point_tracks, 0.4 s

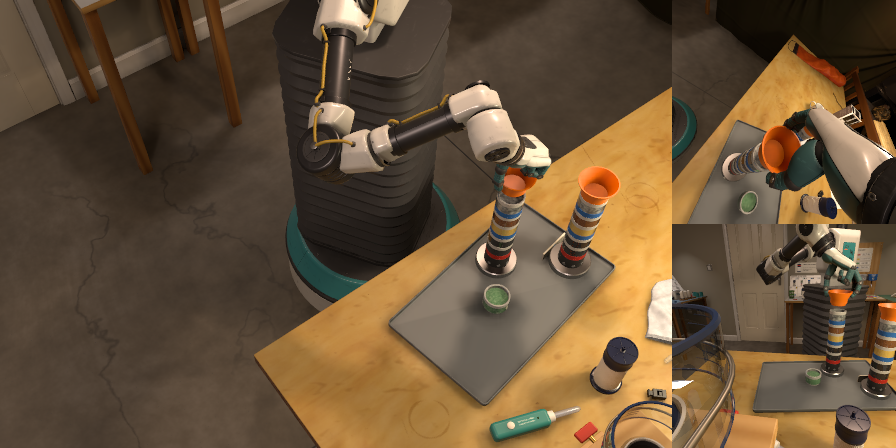R 348 -92 1529, 3 58 81, 84 -46 30, 66, tips 15 6 124, 23 88 125, 6 87 125, -10 42 56, -22 42 51. Base. Camera 2257, -3 -58 -82
0: (525.0, 133.7, 1.431)
1: (497.5, 185.2, 1.516)
2: (531.6, 165.6, 1.541)
3: (0.015, 0.006, 0.124)
4: (0.023, 0.088, 0.125)
5: (0.006, 0.087, 0.125)
6: (-0.010, 0.042, 0.056)
7: (-0.022, 0.042, 0.051)
base: (0.000, 0.000, 0.000)

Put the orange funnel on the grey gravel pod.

0: (524.0, 133.9, 1.433)
1: (499.6, 183.4, 1.520)
2: (527.8, 167.1, 1.541)
3: (0.015, 0.016, 0.124)
4: (0.023, 0.081, 0.125)
5: (0.006, 0.083, 0.125)
6: (-0.011, 0.042, 0.056)
7: (-0.022, 0.041, 0.051)
